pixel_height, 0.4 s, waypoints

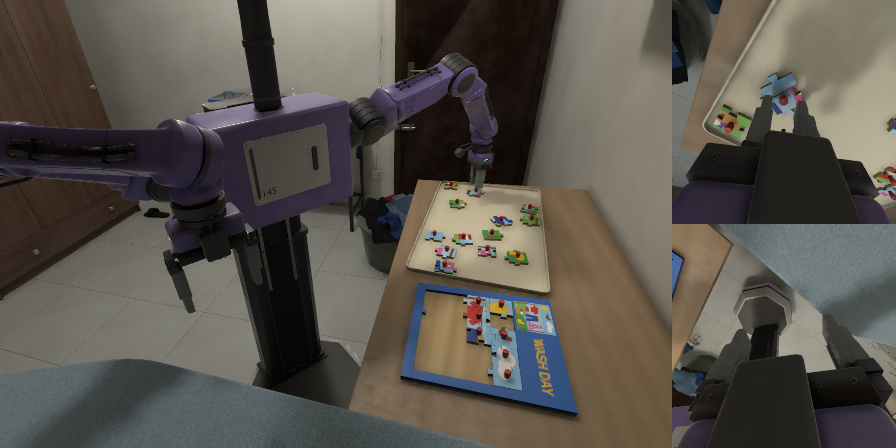R -196 354 440, 0 100 0, -84 0 -54, 94. L 483 599 1274, 0 100 0, 10 0 -99, 30. Base. Camera 649, -3 50 86, 100 7 0

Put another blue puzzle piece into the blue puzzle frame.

L476187028 B500500500
